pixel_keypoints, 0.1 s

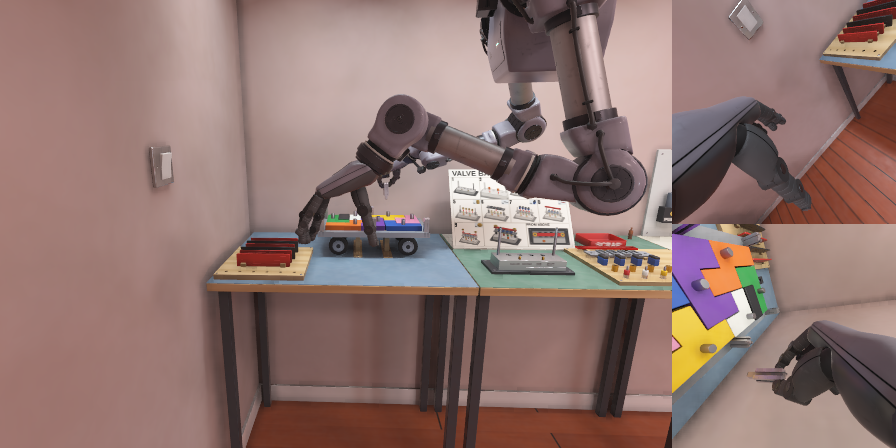R 183 -148 1463, -4 57 82, -100 -1 -5, 4, tips 14 33 124, 21 58 126, 5 45 63, -12 43 56, -28 40 51. L 8 24 694, -1 99 16, 95 5 -29, 96, tips 15 12 123, 26 -105 124, 5 -106 125, -16 -106 122, -40 -102 103. Base. Camera 415, 0 -97 -24

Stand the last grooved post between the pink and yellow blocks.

R562408495560442494557442496t501507498i499492497m500500500r500499501l500500500 L504416500 B500500500
